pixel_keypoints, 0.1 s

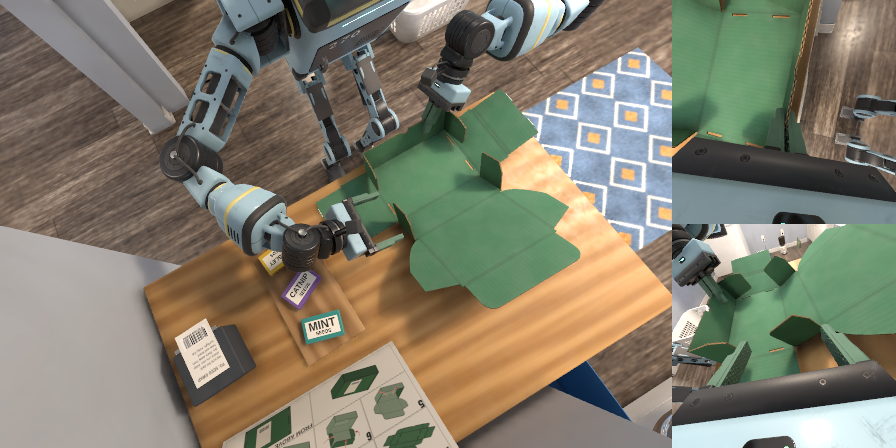R 108 -15 668, 84 -29 46, 44 86 -26, 98. L 222 -242 758, -21 66 72, -44 -72 53, 3. Base. Camera 1581, -8 -26 -96

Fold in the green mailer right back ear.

R516526540547457506577527505 L610284501586353499589357504
